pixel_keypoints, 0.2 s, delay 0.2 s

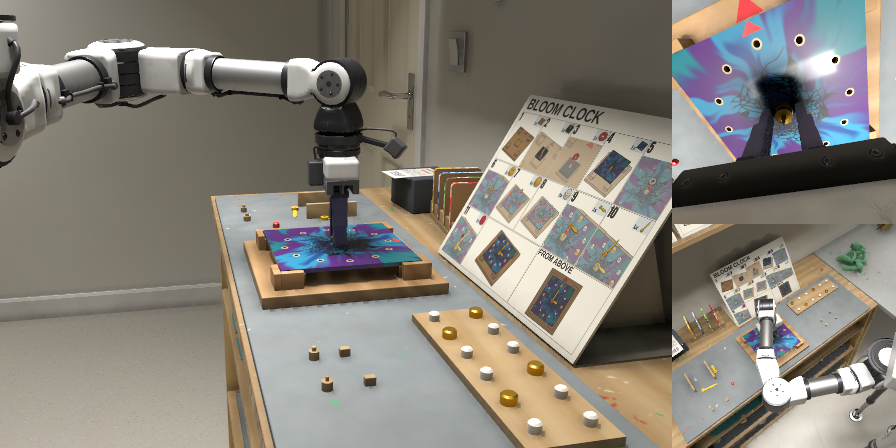R 3 14 1028, 0 96 27, 11 27 -96, 29. Base. Camera 1182, 0 -96 -27

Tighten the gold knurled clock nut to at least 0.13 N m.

R502395500487509489515516512 B500500500
